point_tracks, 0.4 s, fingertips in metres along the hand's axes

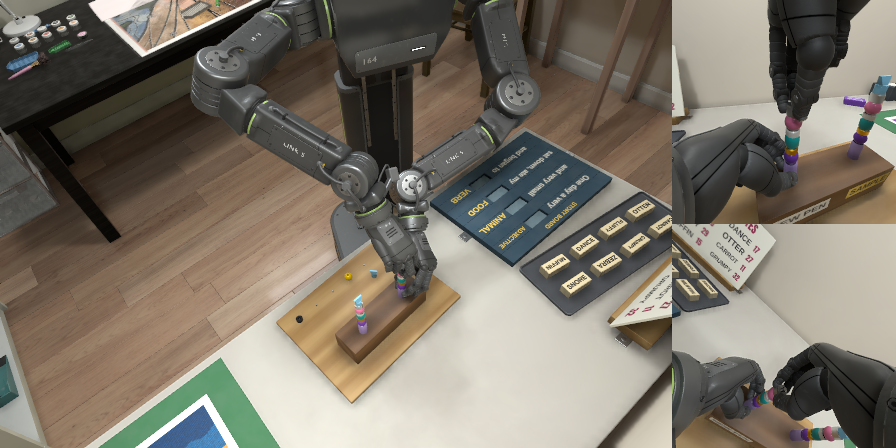R 121 77 879, 12 61 78, 61 58 -55, 5, tips 10 31 103, 19 47 105, 4 50 105, -8 34 48, -18 34 44. L 135 128 943, -37 87 32, -65 -49 58, 10, tips 11 -28 104, 20 -51 105, 5 -50 104, -9 -36 47, -18 -35 43. Base. Camera 906, -13 -62 -77
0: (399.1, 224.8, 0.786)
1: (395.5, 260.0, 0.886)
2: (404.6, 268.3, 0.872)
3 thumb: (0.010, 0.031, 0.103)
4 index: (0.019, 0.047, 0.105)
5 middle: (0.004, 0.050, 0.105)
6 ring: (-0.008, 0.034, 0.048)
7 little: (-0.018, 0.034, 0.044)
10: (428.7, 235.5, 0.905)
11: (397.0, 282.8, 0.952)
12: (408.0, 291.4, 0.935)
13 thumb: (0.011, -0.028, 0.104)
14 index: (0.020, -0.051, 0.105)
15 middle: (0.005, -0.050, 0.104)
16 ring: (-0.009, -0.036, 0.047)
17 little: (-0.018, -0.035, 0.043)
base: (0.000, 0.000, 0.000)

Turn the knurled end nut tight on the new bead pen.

0: (398.8, 224.5, 0.784)
1: (401.0, 260.0, 0.883)
2: (400.3, 268.9, 0.871)
3 thumb: (0.016, 0.050, 0.094)
4 index: (0.018, 0.038, 0.101)
5 middle: (0.005, 0.039, 0.100)
6 ring: (-0.009, 0.035, 0.047)
7 little: (-0.018, 0.035, 0.043)
10: (428.7, 235.7, 0.905)
11: (398.9, 284.6, 0.949)
12: (406.2, 290.2, 0.938)
13 thumb: (0.016, -0.047, 0.097)
14 index: (0.017, -0.039, 0.100)
15 middle: (0.005, -0.041, 0.100)
